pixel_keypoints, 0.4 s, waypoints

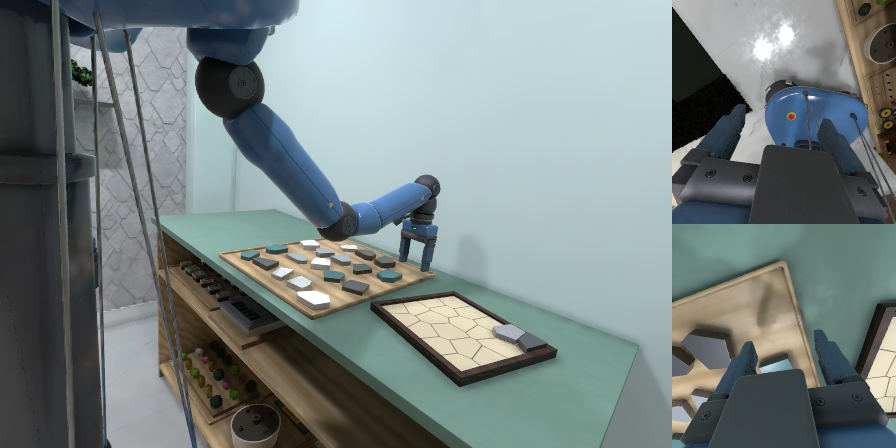R 231 114 1026, -11 97 22, 58 24 -78, 74. L -687 153 905, -11 97 23, 99 9 8, 94. Base. Camera 1133, 11 -97 -23

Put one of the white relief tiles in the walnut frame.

R554483588535532570563543604 B500500500
